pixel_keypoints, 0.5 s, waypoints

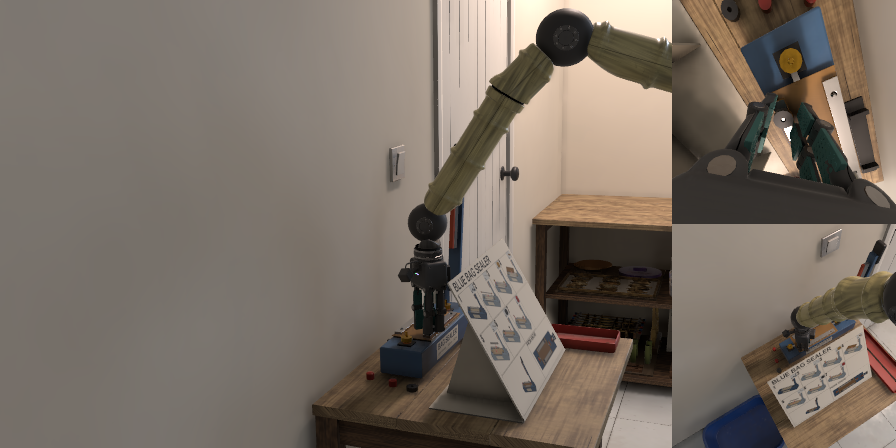R 211 223 1866, 4 98 19, -39 -16 91, 30. Base. Camera 691, -3 -98 -19

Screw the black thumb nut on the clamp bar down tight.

R591569500603648505580643495 B500500500
